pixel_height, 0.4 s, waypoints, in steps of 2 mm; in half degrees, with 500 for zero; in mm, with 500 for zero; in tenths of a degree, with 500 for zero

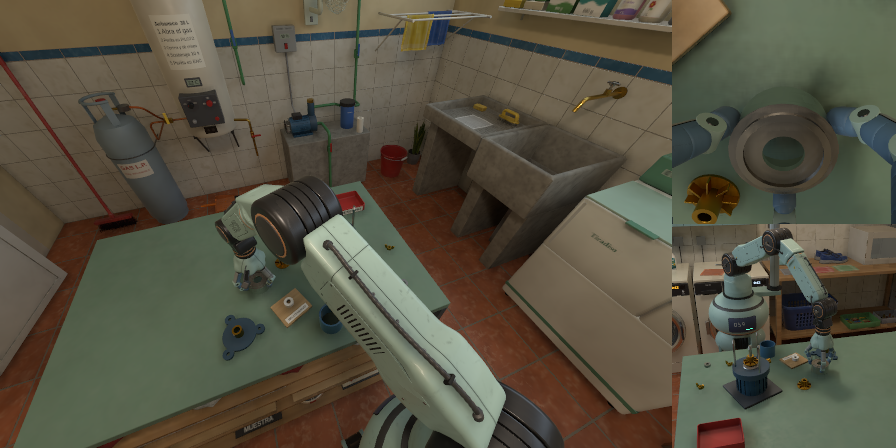R -258 710 442, 1 100 -1, -93 1 36, 65, tips 0 -42 146, 35 21 147, -34 20 146. Base. Camera 1573, 0 71 70, 100 0 0

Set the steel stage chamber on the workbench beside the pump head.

R258281425500500501493t500499500i500500501m501500500
